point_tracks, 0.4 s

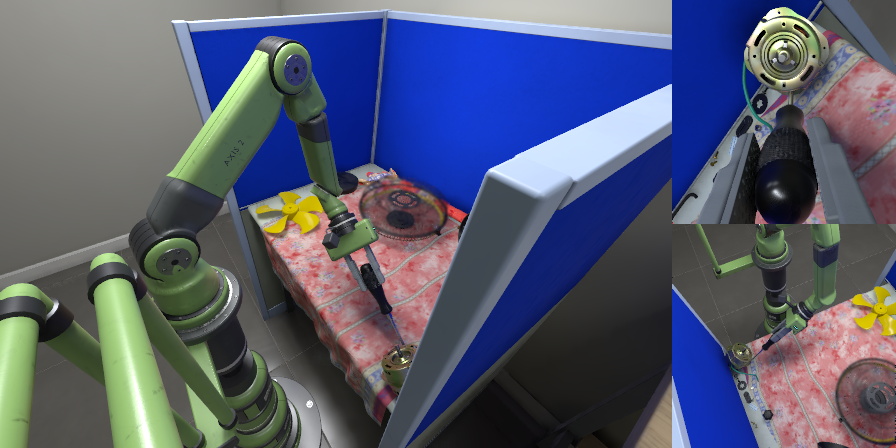R 83 136 612, 44 89 -10, -86 45 25, 31. Camera 646, 0 -76 -65
0: (348.6, 236.1, 0.624)
1: (384.1, 281.2, 0.605)
2: (363.0, 290.6, 0.618)

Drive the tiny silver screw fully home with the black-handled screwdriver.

0: (350.9, 235.3, 0.622)
1: (375.8, 287.0, 0.595)
2: (366.7, 287.0, 0.633)
